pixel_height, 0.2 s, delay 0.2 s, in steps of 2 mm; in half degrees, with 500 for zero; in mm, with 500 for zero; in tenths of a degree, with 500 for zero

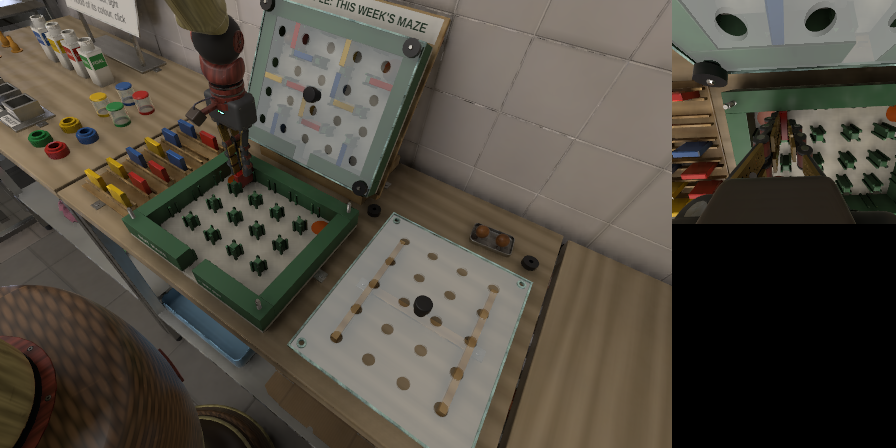R -189 525 617, 0 100 -1, 82 0 -57, 12. Base. Camera 1453, 4 76 65, 100 -5 0

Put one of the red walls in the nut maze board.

R242167462500500500497
